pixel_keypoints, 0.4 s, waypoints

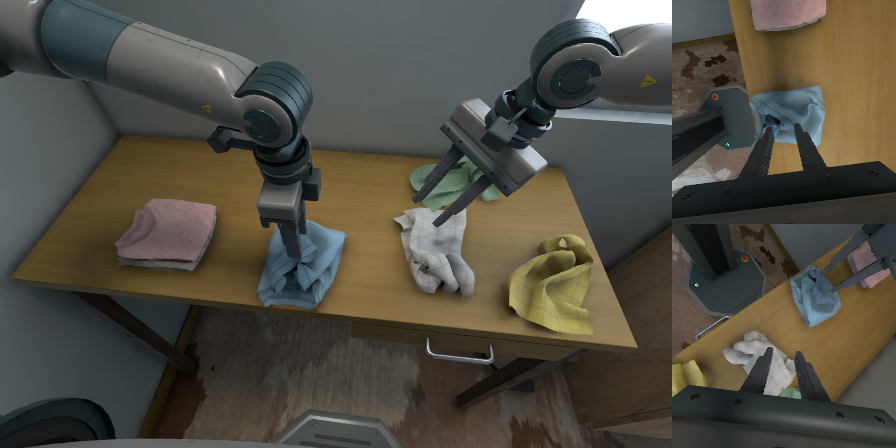R 158 -28 543, -34 54 77, -58 -76 28, 40. L -67 27 563, 0 60 80, 11 -79 60, 38. Base. Head 7 53. Camera 1414, 0 -60 -80

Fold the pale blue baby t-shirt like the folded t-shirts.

R643399500 L456433526466485523460528518 B500500500 E500500
